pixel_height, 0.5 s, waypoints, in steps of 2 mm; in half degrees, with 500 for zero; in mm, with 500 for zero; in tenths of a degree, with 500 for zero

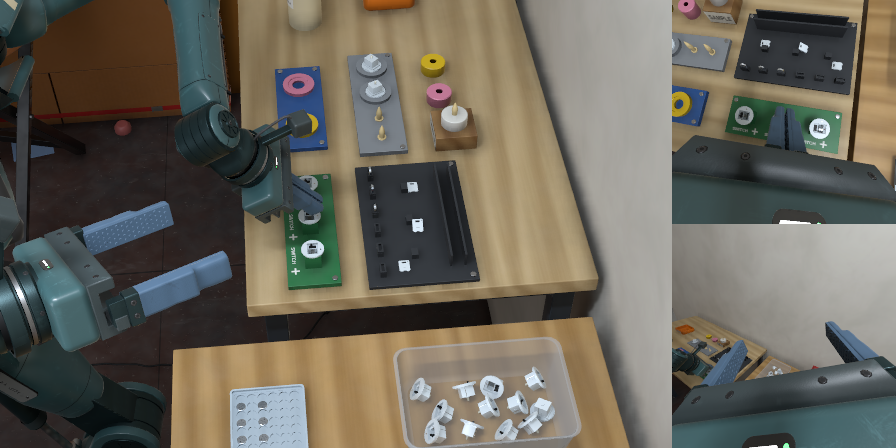R -139 666 578, 86 7 51, 50 -37 -78, 110. L -62 1082 1003, 56 80 20, 7 20 -98, 2. Base. Camera 1946, -2 75 67, 100 3 0

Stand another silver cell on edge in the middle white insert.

R183241640 L310205429500500500498 B500500500
